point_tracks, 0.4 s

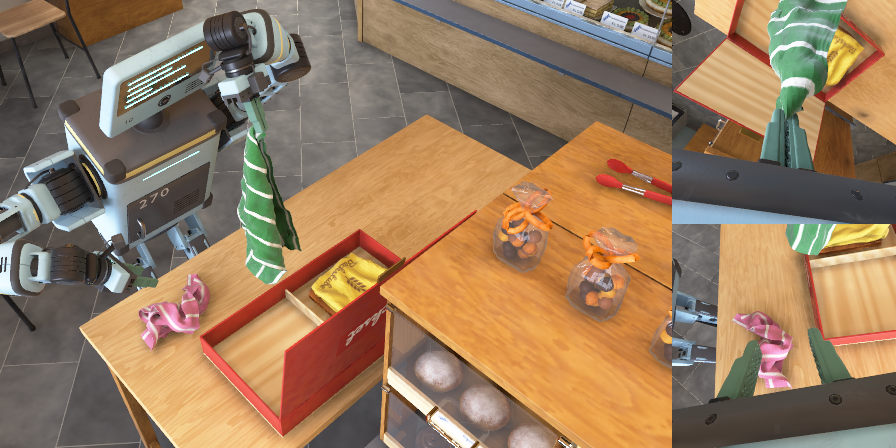R -448 123 1538, 53 17 83, 72 43 -54, 50. L -163 -211 1416, 29 86 42, 48 -51 71, 2. Base. Camera 1433, -2 -72 -69
0: (101.9, 269.9, 1.438)
1: (135.6, 268.6, 1.558)
2: (152.5, 282.8, 1.519)
10: (240.3, 72.1, 1.366)
11: (262.6, 123.2, 1.424)
12: (256.8, 127.3, 1.408)
base: (0.000, 0.000, 0.000)

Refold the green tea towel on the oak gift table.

0: (102.2, 269.2, 1.439)
1: (135.9, 268.0, 1.558)
2: (152.8, 282.2, 1.520)
10: (241.0, 71.5, 1.367)
11: (262.9, 122.9, 1.425)
12: (257.7, 126.6, 1.410)
base: (-0.033, 0.057, 0.001)
